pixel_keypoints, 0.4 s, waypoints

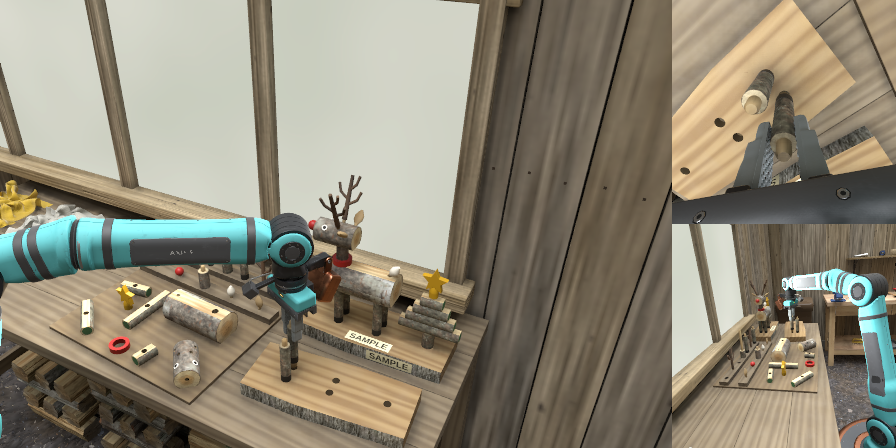R -91 224 1184, -1 86 50, -61 -40 68, 20. Base. Camera 930, 1 -86 -50

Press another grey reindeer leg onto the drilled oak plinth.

R454596506458668511454660500
